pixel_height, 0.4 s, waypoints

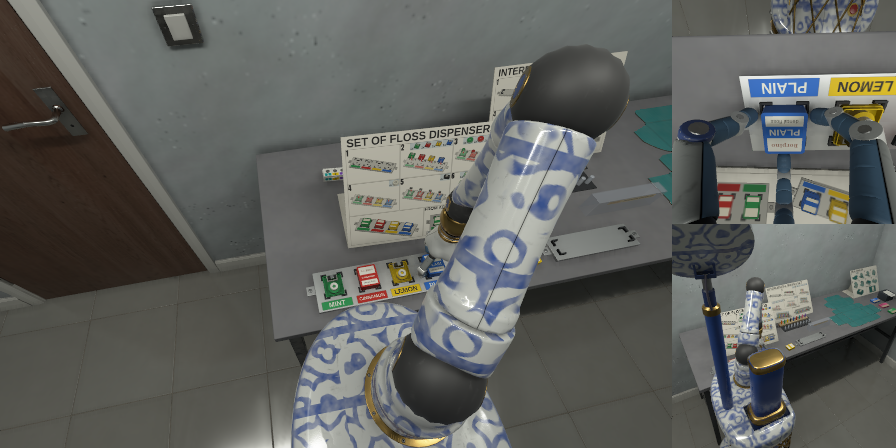R 253 768 386, 1 100 0, -94 0 33, 67, tips 0 -42 146, 36 21 146, -35 20 146. Base. Head -10 57. Camera 798, 0 83 55, 100 0 0

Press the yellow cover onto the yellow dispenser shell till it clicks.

R437259049500504500501t500500501i500500501m499501501 B500500500
